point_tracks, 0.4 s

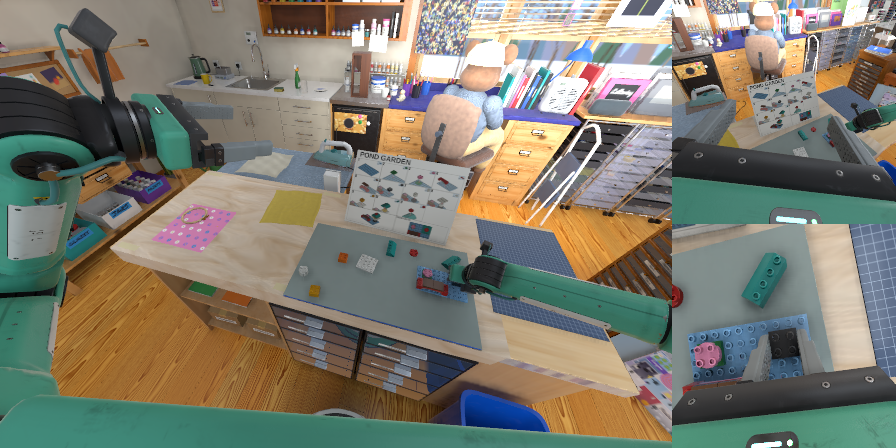R 406 184 755, 16 30 94, 95 21 -23, 31. L -145 -148 355, 69 -30 66, 66 63 -40, 110. Base. Camera 696, 0 -71 -70
0: (472.4, 275.6, 0.641)
1: (449.4, 276.5, 0.760)
2: (465.8, 280.6, 0.749)
10: (147.2, 130.0, 0.276)
11: (264.6, 149.0, 0.329)
12: (222.8, 110.0, 0.382)
base: (0.000, 0.000, 0.000)

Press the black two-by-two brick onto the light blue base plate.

0: (472.7, 274.8, 0.641)
1: (454.4, 277.2, 0.756)
2: (460.9, 278.8, 0.751)
10: (149.0, 129.6, 0.278)
11: (265.4, 148.7, 0.331)
12: (223.7, 110.0, 0.384)
